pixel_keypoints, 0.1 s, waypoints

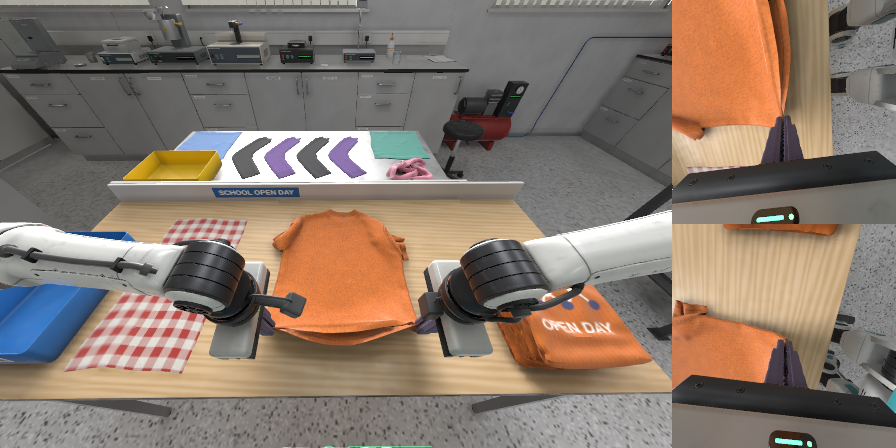R 175 205 449, 0 59 81, 0 81 -59, 3. L -137 207 447, 0 59 81, 1 81 -59, 3. Base. Head 0 46. Camera 551, 0 -70 -72

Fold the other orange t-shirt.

R607657520583667512585681521 L414660520431683521433670513 B500500500 E500496
